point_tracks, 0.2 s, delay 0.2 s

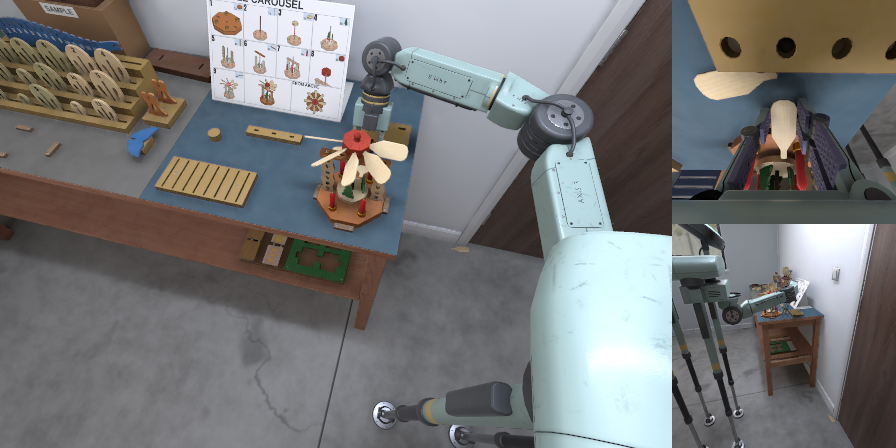R 76 -166 872, -9 76 64, 97 21 -11, 33. Base. Camera 1541, 0 -51 -86
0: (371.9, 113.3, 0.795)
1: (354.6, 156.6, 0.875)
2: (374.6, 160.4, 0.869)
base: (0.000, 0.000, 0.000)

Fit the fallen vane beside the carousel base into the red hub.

0: (372.5, 107.3, 0.785)
1: (355.8, 151.9, 0.865)
2: (374.3, 155.3, 0.859)
